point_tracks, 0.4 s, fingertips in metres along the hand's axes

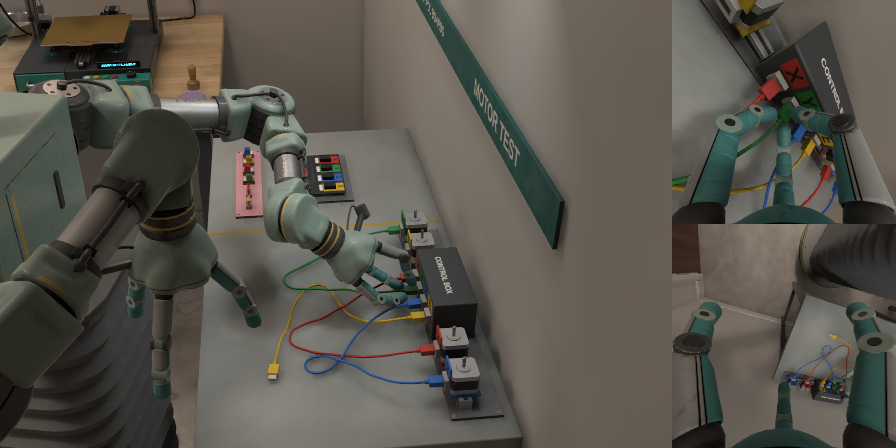R -173 127 938, 1 84 55, 13 -55 83, 142, tips 0 -82 147, 71 41 147, -71 41 147. L 112 107 1412, 77 49 41, 63 -68 -38, 19, tips 0 18 147, 15 -9 146, -15 -9 147. Base. Camera 914, -1 -84 -55
0: (170.6, 247.9, 0.872)
1: (161.3, 385.1, 0.871)
2: (201.7, 290.7, 1.005)
3 thumb: (0.000, -0.082, 0.147)
4 index: (0.071, 0.041, 0.147)
5 middle: (-0.071, 0.041, 0.147)
10: (346.9, 252.2, 1.363)
11: (408.1, 278.4, 1.405)
12: (393.0, 293.2, 1.419)
13 thumb: (0.000, 0.018, 0.147)
14 index: (0.015, -0.009, 0.146)
15 middle: (-0.015, -0.009, 0.147)
base: (0.000, 0.000, 0.000)

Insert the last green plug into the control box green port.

0: (170.8, 247.9, 0.872)
1: (161.5, 385.1, 0.871)
2: (201.8, 290.8, 1.005)
10: (335.7, 248.3, 1.357)
11: (397.9, 274.4, 1.398)
12: (382.0, 290.1, 1.413)
13 thumb: (0.000, 0.019, 0.147)
14 index: (0.016, -0.009, 0.146)
15 middle: (-0.016, -0.009, 0.147)
